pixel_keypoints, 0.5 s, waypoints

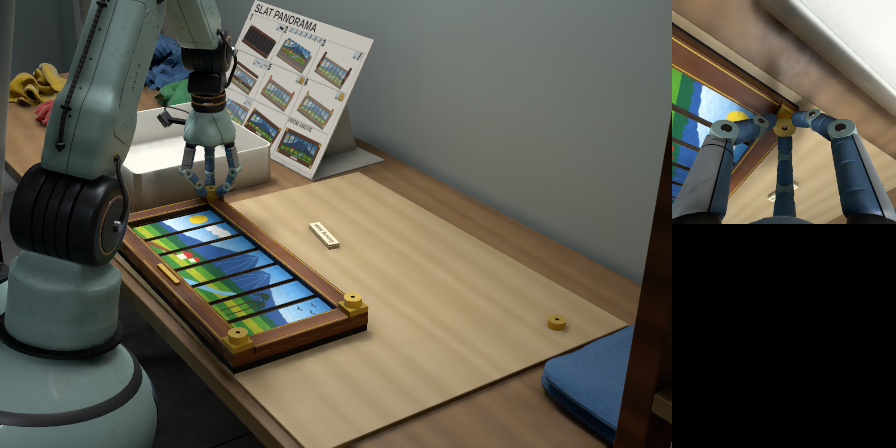R -223 -66 1749, -3 90 43, 79 -25 56, 21, tips 0 -18 146, 18 8 146, -14 10 146. Base. Camera 1561, 2 -90 -43

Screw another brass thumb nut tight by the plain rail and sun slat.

R373348500369444504382441496t500516492i477492488m517485488 B500500500
